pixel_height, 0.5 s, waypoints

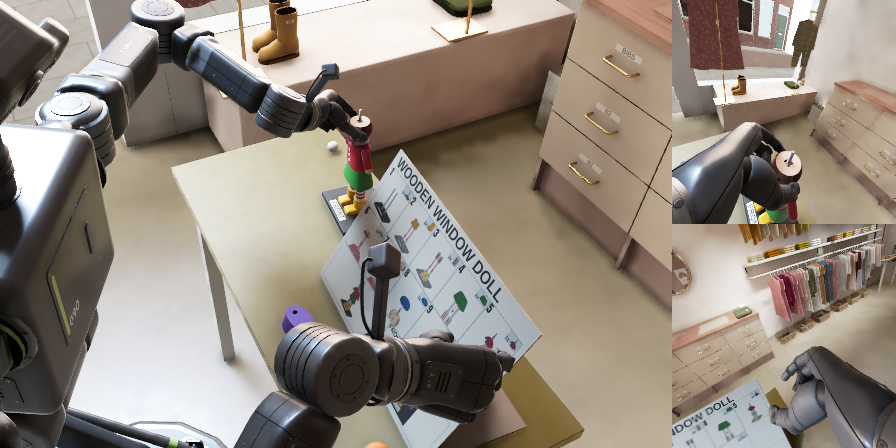R 154 606 433, 30 65 70, 92 0 -39, 24, tips 15 20 124, 15 74 125, 6 43 74, -10 40 66, -21 39 60. L 52 761 1056, 74 67 10, 15 -1 -99, 26, tips 15 -19 124, 15 -76 125, 6 -45 62, -10 -43 56, -22 -41 51. Base. Camera 982, 1 70 72, 100 -1 0

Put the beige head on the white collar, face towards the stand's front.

R469346376500500499501t500500500i500500500m500500500r500500499l500500500 L358126220500500500515t500512500i500489500m500501505r500501504l501502503 B500500500
